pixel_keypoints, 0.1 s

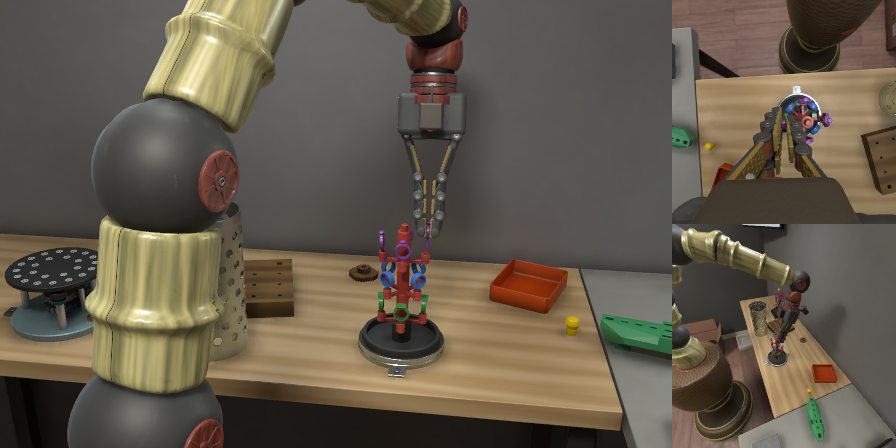R 129 -1 1074, -3 100 8, -99 -4 16, 5. Base. Camera 606, 0 -92 -38

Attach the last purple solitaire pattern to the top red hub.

R592370500597499500582498499 B500500500
